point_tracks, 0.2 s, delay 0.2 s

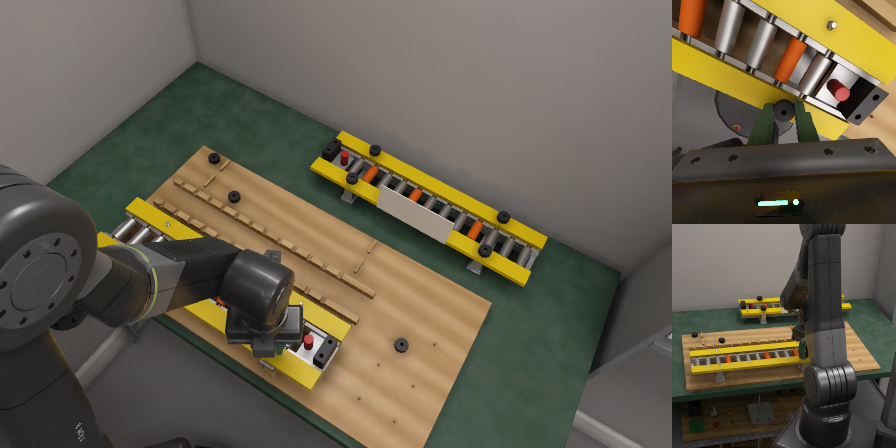R -112 203 835, -6 55 84, 100 2 6, 24. Base. Camera 905, 6 -54 -84
0: (263.5, 317.4, 0.735)
1: (254.2, 345.5, 0.833)
2: (281.1, 345.7, 0.836)
base: (0.000, 0.000, 0.000)

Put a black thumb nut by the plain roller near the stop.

0: (263.6, 317.0, 0.735)
1: (261.5, 343.7, 0.836)
2: (273.1, 346.7, 0.835)
